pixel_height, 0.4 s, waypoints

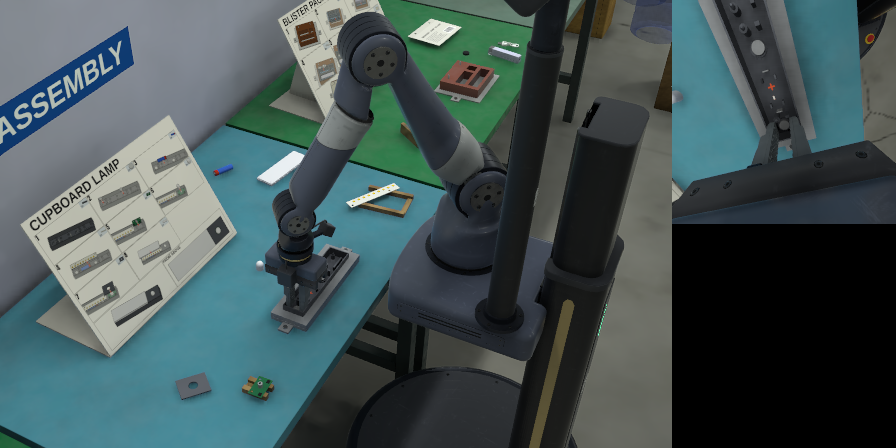R -74 1170 1202, 0 100 0, 89 0 -46, 19. Base. Camera 1204, 0 63 78, 100 0 0

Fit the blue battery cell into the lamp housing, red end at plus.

R288269068500500500500 B500500500
